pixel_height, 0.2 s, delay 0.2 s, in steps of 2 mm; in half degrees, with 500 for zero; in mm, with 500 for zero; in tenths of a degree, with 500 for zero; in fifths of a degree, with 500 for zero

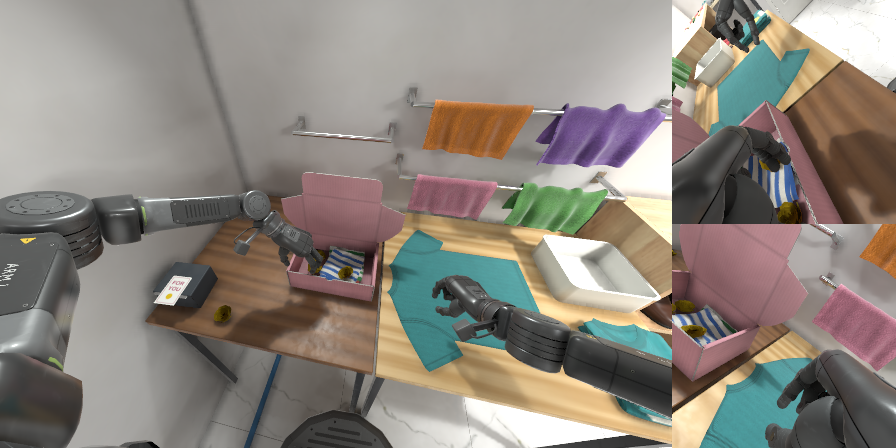R 250 533 290, -19 95 24, -6 -26 96, 8, tips 15 30 124, 15 64 125, 7 44 74, -10 40 66, -22 39 59. L -105 542 409, -2 100 8, -98 -3 20, 62, tips 15 -8 124, 24 -85 125, 7 -85 125, -10 -40 66, -21 -39 60. Base. Head 8 42. Camera 1435, 0 68 73, 100 0 0

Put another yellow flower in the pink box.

R437301451500500500501t500500500i500501500r500500500l500500501 L270272447496499497501t500500500i500500500m500500500r500500500l500500500 B500500500
